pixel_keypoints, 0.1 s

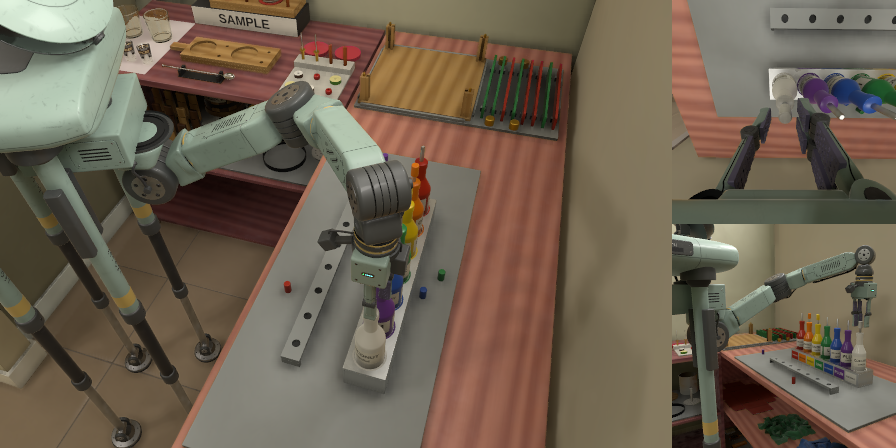R 61 122 863, 3 67 74, 31 -71 63, 33. Base. Camera 981, -4 -67 -74

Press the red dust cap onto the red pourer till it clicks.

R532530490527622491536583492 B500500500
